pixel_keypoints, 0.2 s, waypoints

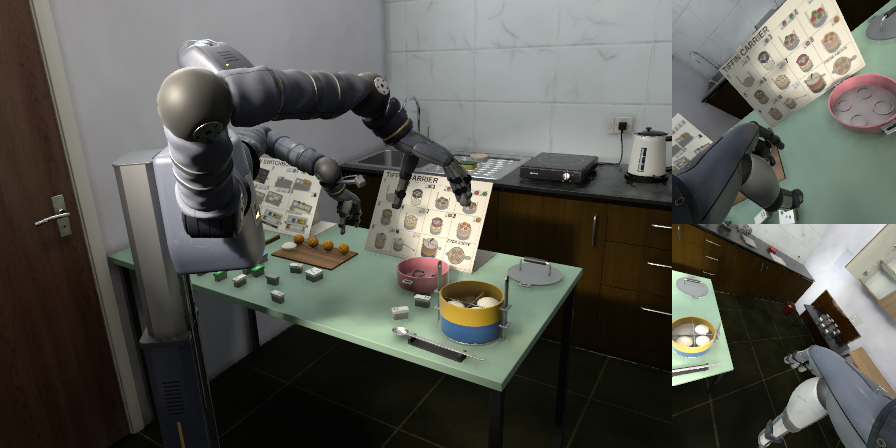R 168 -43 989, 7 94 33, 100 -9 5, 96, tips 15 -12 123, 21 106 124, 4 106 125, -13 107 122, -28 104 102. L 43 9 1696, 1 96 28, -54 24 -81, 43, tips 15 -7 124, 15 -87 125, 6 -43 74, -10 -40 66, -22 -39 59. Base. Camera 764, -7 -94 -33

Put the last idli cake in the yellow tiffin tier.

R591364500560467500623459500 L503447525499506527506499523t500500500i500500500m500500500r500500500l500500500 B500500500
